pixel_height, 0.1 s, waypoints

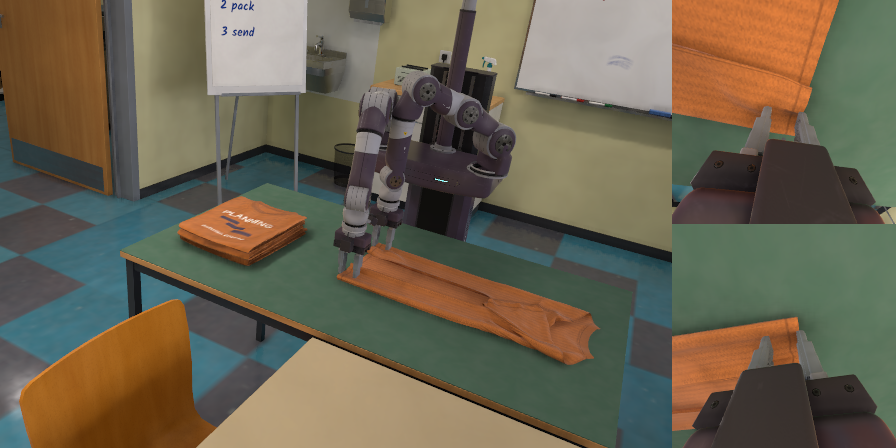R 118 792 1455, 1 100 1, -88 0 47, 36. L 226 786 1639, -1 100 0, -89 0 46, 36. Base. Camera 820, 4 41 91, 99 -10 0

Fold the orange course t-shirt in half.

R348270025500500500500 L381243033500500501500 B500500500
